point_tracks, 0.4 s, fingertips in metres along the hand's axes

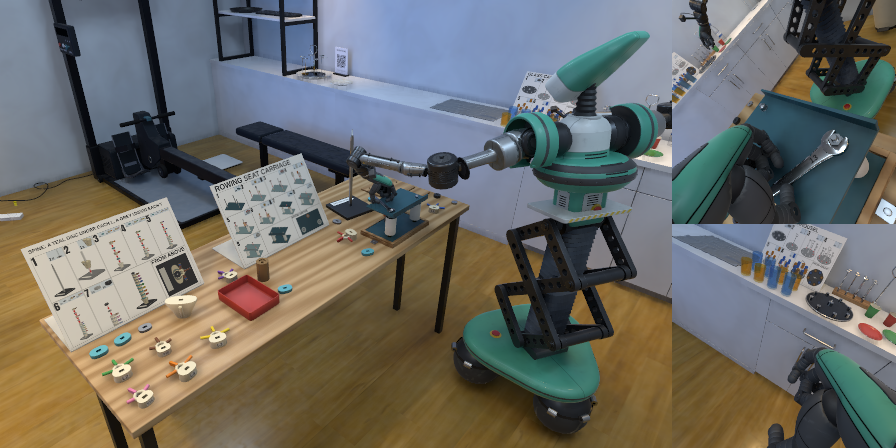R 1018 -370 2235, -30 72 63, 54 -42 73, 34, tips 16 13 110, 15 80 110, 6 44 74, -10 40 66, -21 39 60. L 176 -77 1807, 0 87 49, -94 16 -30, 10, tips 17 -29 107, 17 -65 108, 7 -43 74, -10 -40 66, -21 -39 60. Base. Camera 940, 1 -87 -49
0: (567.4, 122.2, 2.159)
1: (550.8, 145.8, 2.215)
2: (553.2, 142.4, 2.254)
3 thumb: (0.016, 0.013, 0.110)
4 index: (0.015, 0.080, 0.110)
5 middle: (0.006, 0.044, 0.074)
6 ring: (-0.010, 0.040, 0.066)
7 little: (-0.021, 0.039, 0.060)
10: (383.0, 173.4, 1.749)
11: (377.7, 203.3, 1.803)
12: (385.0, 202.1, 1.812)
13 thumb: (0.017, -0.029, 0.107)
14 index: (0.017, -0.065, 0.108)
15 middle: (0.007, -0.043, 0.074)
16 ring: (-0.010, -0.040, 0.066)
17 little: (-0.021, -0.039, 0.060)
base: (0.000, 0.000, 0.000)

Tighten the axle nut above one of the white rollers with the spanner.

0: (567.4, 122.3, 2.160)
1: (550.8, 145.8, 2.215)
2: (553.1, 142.4, 2.255)
5 middle: (0.006, 0.044, 0.075)
6 ring: (-0.010, 0.040, 0.065)
7 little: (-0.021, 0.039, 0.059)
10: (384.9, 173.2, 1.751)
11: (379.5, 202.8, 1.807)
12: (387.0, 201.9, 1.813)
13 thumb: (0.018, -0.029, 0.106)
14 index: (0.017, -0.066, 0.108)
